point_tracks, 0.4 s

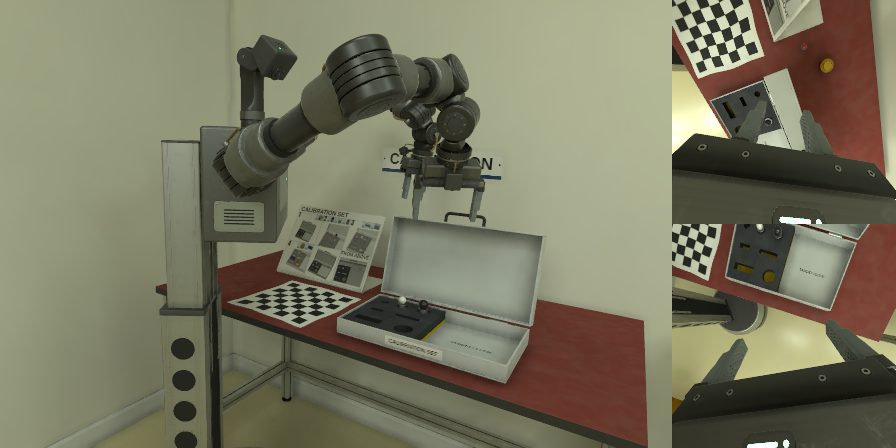R 232 -22 972, -1 86 51, 100 4 -5, 110. L 252 -94 1495, -18 95 27, 91 5 42, 48. Base. Camera 553, 3 -98 -19
0: (451.1, 160.8, 0.911)
1: (412.6, 211.6, 0.975)
2: (473.9, 214.2, 0.968)
10: (419.7, 158.7, 1.462)
11: (420.1, 195.4, 1.509)
12: (402.7, 193.8, 1.480)
base: (0.000, 0.000, 0.000)

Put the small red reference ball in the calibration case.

0: (451.4, 160.8, 0.911)
1: (412.9, 211.6, 0.976)
2: (474.1, 214.2, 0.969)
10: (420.3, 169.1, 1.555)
11: (420.1, 203.6, 1.600)
12: (406.5, 202.9, 1.558)
